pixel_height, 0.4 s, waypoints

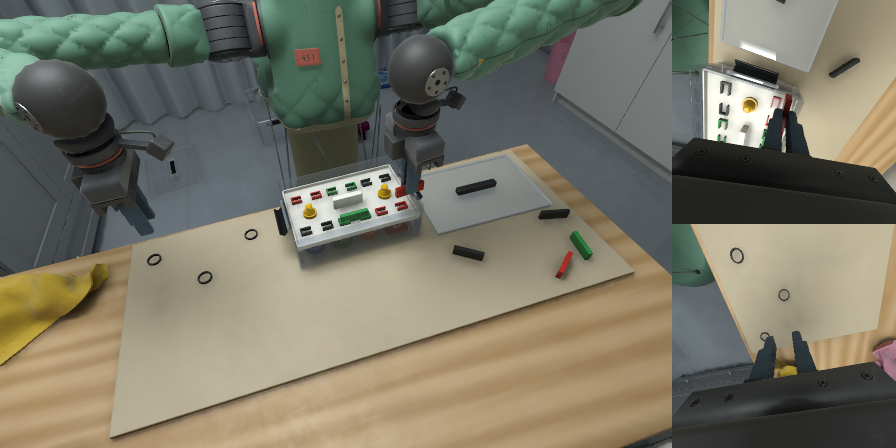R -336 405 392, 0 100 0, 28 0 -96, 24. L 98 449 489, 1 100 0, 35 0 -94, 7. Camera 587, -6 74 67, 100 8 0

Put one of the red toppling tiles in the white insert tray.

R144219182 L390192114500508501493
